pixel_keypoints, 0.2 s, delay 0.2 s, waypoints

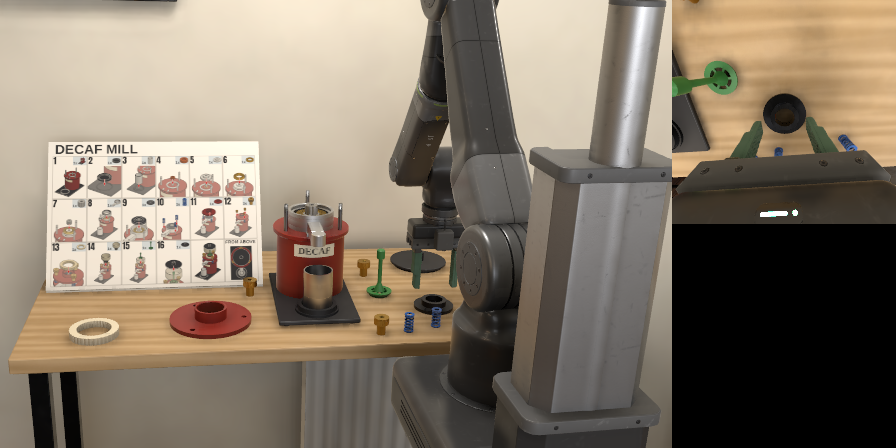R 189 108 1584, -4 95 32, 98 -2 17, 62. Base. Camera 652, 3 -95 -32

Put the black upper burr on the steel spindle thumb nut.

R602503502576592502617590502 B500500499
